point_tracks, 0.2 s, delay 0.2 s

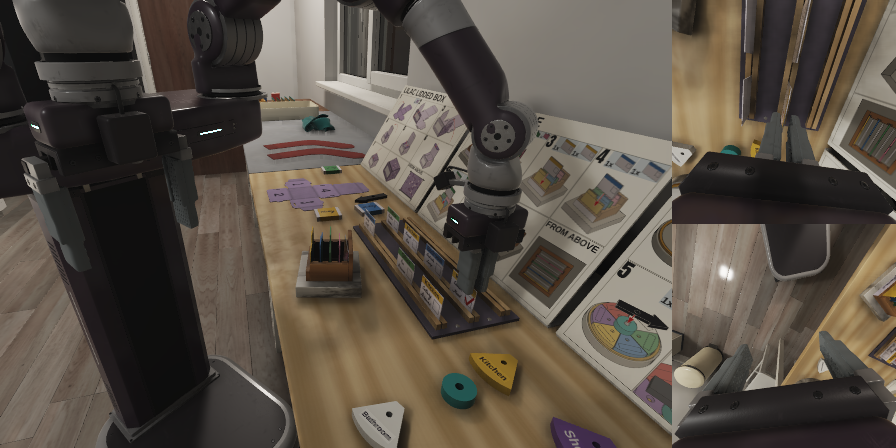R -193 8 349, 0 90 44, 62 -35 71, 94. L 204 86 538, -1 89 45, 96 -12 24, 13. Base. Camera 1140, 0 -90 -44
0: (100.1, 101.1, 0.295)
1: (68.5, 254.9, 0.308)
2: (188.8, 211.7, 0.389)
10: (487.2, 207.5, 0.484)
11: (481.0, 279.1, 0.542)
12: (461.8, 282.5, 0.534)
base: (0.000, 0.000, 0.000)

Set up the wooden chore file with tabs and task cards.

0: (100.1, 101.0, 0.296)
1: (68.5, 254.9, 0.308)
2: (188.8, 211.7, 0.389)
10: (486.2, 209.1, 0.485)
11: (480.8, 280.7, 0.543)
12: (461.6, 284.2, 0.535)
